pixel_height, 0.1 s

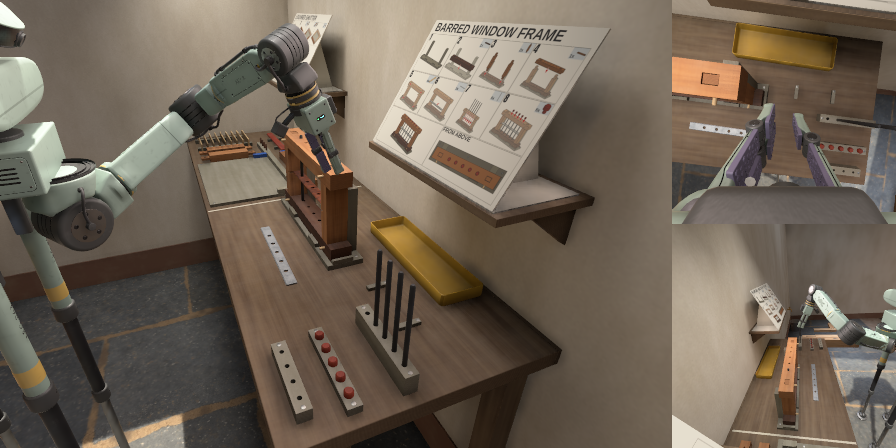R -7 294 816, 35 92 19, 49 -1 -87, 22. Base. Camera 622, 0 48 88, 100 0 0

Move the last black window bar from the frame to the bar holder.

R324151335498497505500
